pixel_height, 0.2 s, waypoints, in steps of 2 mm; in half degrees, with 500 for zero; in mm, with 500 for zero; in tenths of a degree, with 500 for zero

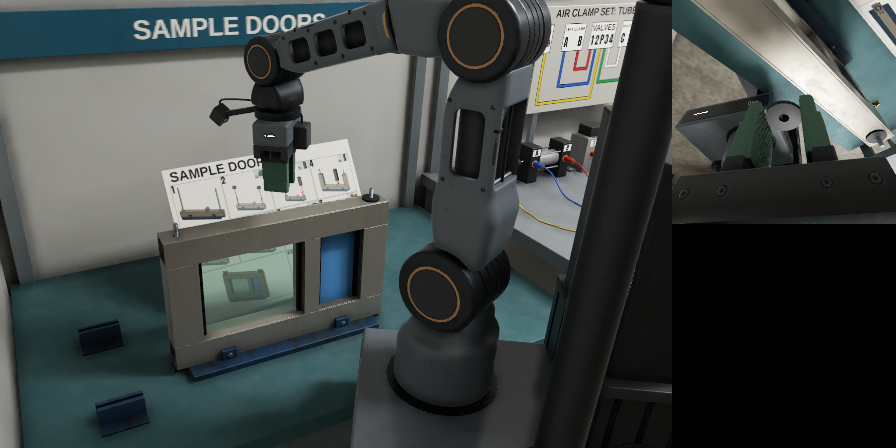R -78 364 898, 1 100 0, 17 0 99, 30. Base. Camera 1453, 1 44 90, 100 -3 0

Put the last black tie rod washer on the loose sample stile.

R204186544499504501486 B501500500
